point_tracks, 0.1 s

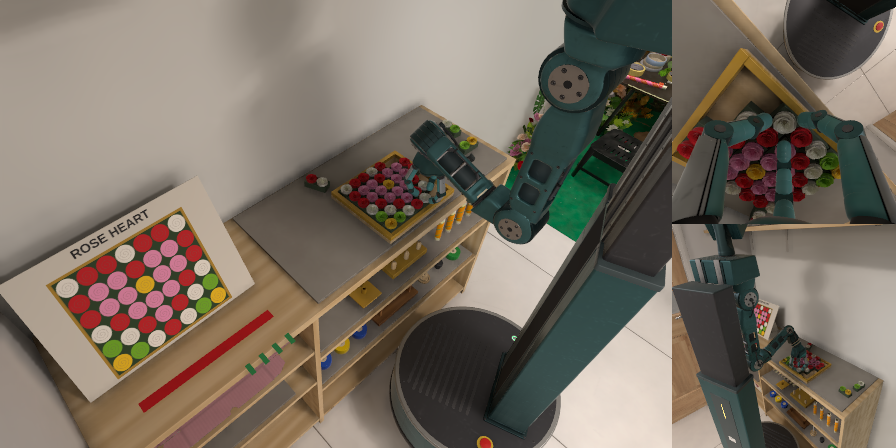R 244 -86 1267, 0 65 76, -53 64 -56, 35, tips 0 -25 153, 24 14 153, -22 13 152. Base. Camera 1731, 0 -65 -76
0: (432.3, 157.2, 1.176)
1: (429.4, 184.9, 1.282)
2: (420.7, 197.2, 1.252)
3: (0.000, -0.025, 0.153)
4: (0.024, 0.014, 0.153)
5: (-0.022, 0.013, 0.152)
base: (0.000, 0.000, 0.000)

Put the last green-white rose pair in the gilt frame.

0: (435.1, 148.9, 1.171)
1: (432.3, 177.4, 1.277)
2: (423.1, 189.5, 1.247)
4: (0.023, 0.013, 0.152)
